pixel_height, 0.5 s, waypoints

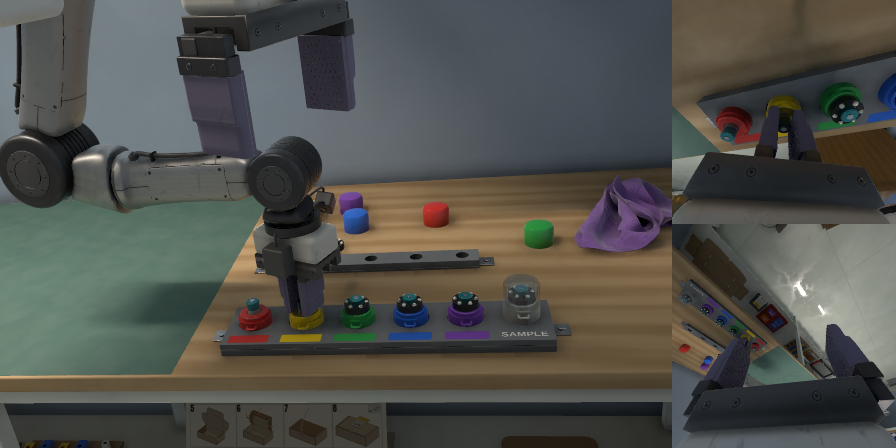R -49 118 454, 0 100 0, -59 0 -81, 94. L -92 451 787, 0 100 -1, 85 0 -53, 16. Base. Camera 500, -5 41 91, 99 11 0

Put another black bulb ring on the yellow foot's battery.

R281111382 L303299049500500500526 B500500500
